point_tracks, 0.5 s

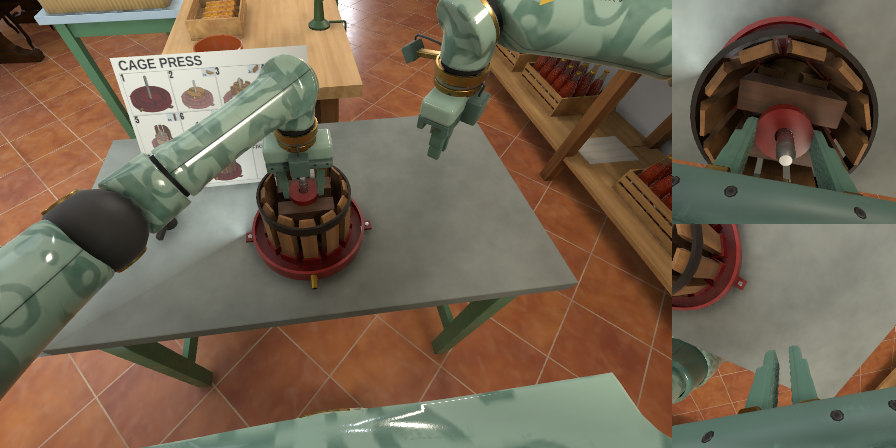R 174 -131 521, 7 52 85, 61 -70 37, 13. L -63 -67 590, 0 58 82, 99 -10 7, 55. Base. Camera 592, 0 -58 -82
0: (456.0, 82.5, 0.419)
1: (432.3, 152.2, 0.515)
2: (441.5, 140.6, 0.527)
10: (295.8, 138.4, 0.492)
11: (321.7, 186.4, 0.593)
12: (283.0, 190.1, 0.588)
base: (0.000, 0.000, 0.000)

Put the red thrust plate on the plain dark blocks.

0: (455.9, 82.5, 0.419)
1: (432.2, 152.2, 0.515)
2: (441.5, 140.6, 0.527)
10: (295.8, 138.2, 0.492)
11: (324.6, 185.9, 0.593)
12: (280.2, 190.2, 0.587)
